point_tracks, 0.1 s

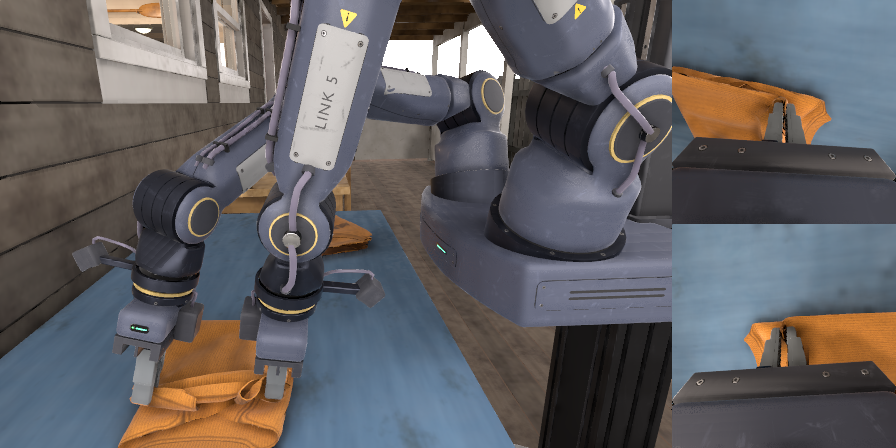R -224 193 486, -25 95 20, -4 -22 98, 8. L -72 189 488, -16 88 45, 3 46 -89, 4. Base. Camera 363, -2 -96 -28
0: (161.7, 293.7, 0.462)
1: (140.0, 394.1, 0.473)
2: (149.6, 380.0, 0.499)
10: (285.6, 302.2, 0.434)
11: (273.4, 391.0, 0.477)
12: (275.3, 375.0, 0.498)
base: (0.000, 0.000, 0.000)

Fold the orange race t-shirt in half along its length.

0: (160.8, 298.9, 0.459)
1: (138.7, 400.2, 0.469)
2: (148.6, 385.4, 0.496)
10: (287.4, 309.1, 0.430)
11: (274.2, 397.2, 0.474)
12: (276.0, 380.9, 0.494)
